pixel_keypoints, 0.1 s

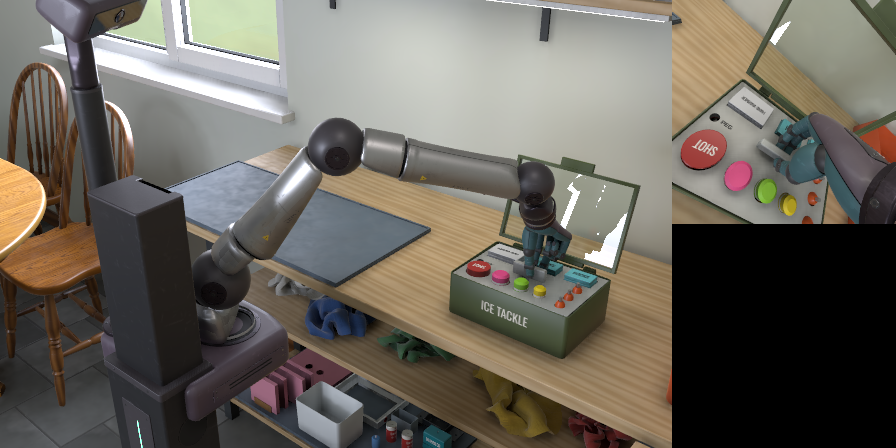R 389 90 1528, -8 93 36, 64 -23 73, 7, tips 15 35 124, 23 58 125, 5 57 125, -10 43 56, -22 42 51. Base. Camera 879, -2 -90 -44

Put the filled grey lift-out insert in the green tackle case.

R706488502693574504697569501t500517494i499492497m500490495r500499500l501500500 B500500500
